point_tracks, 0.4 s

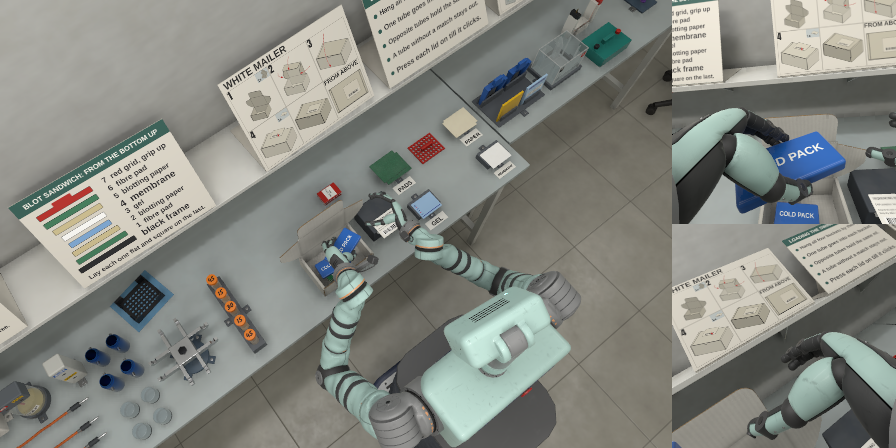R 99 -42 1566, -94 -5 33, 16 -94 31, 70, tips 12 -2 105, 18 80 105, 3 80 105. L 23 65 1505, 32 -23 92, 85 50 -17, 51, tips 13 -11 105, 17 -76 108, 4 -74 106. Base. Camera 2524, -4 -40 -92
0: (411.0, 210.3, 1.527)
1: (367.5, 223.2, 1.552)
2: (371.8, 194.1, 1.580)
3: (0.012, -0.002, 0.105)
4: (0.018, 0.080, 0.105)
5: (0.003, 0.080, 0.105)
10: (329.0, 259.2, 1.394)
11: (354.3, 253.0, 1.499)
12: (332.2, 240.0, 1.511)
13: (0.013, -0.011, 0.105)
14: (0.017, -0.076, 0.108)
15: (0.004, -0.074, 0.106)
base: (0.000, 0.000, 0.000)

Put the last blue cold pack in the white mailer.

0: (411.3, 209.4, 1.529)
1: (367.8, 222.5, 1.554)
2: (372.1, 193.3, 1.582)
3: (0.012, -0.003, 0.104)
5: (0.004, 0.080, 0.105)
10: (329.5, 258.0, 1.396)
11: (352.3, 250.6, 1.502)
12: (334.8, 240.4, 1.511)
13: (0.013, -0.027, 0.102)
14: (0.017, -0.072, 0.108)
15: (0.004, -0.062, 0.104)
base: (-0.007, 0.009, 0.014)
